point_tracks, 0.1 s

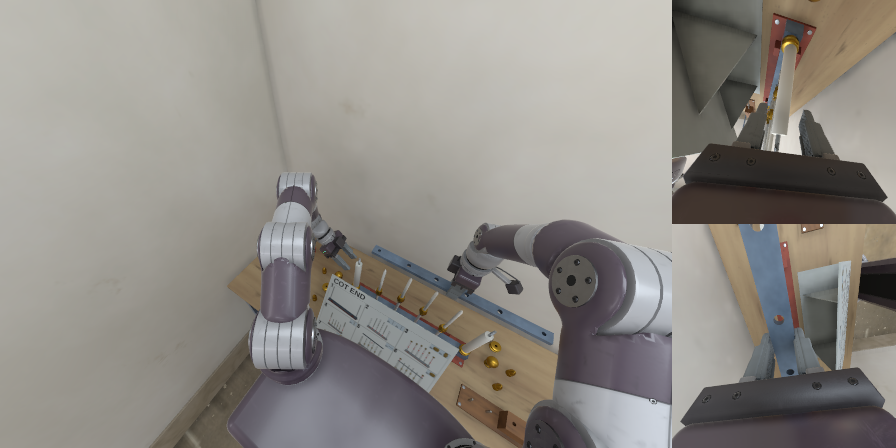R 333 181 653, 1 66 75, -56 63 -55, 30. L 50 143 888, 63 71 31, 47 -67 57, 46. Base. Camera 974, 0 -65 -76
0: (472.5, 265.1, 0.563)
1: (456.2, 280.8, 0.667)
2: (451.2, 294.6, 0.640)
10: (328.2, 238.8, 0.851)
11: (351.9, 254.0, 0.907)
12: (344.3, 267.2, 0.870)
base: (0.000, 0.000, 0.000)

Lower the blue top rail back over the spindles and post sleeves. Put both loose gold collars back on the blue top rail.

0: (451.6, 258.3, 0.587)
1: (436.8, 278.0, 0.683)
2: (434.6, 283.2, 0.672)
10: (326.8, 237.2, 0.851)
11: (350.6, 252.7, 0.907)
12: (342.9, 265.8, 0.869)
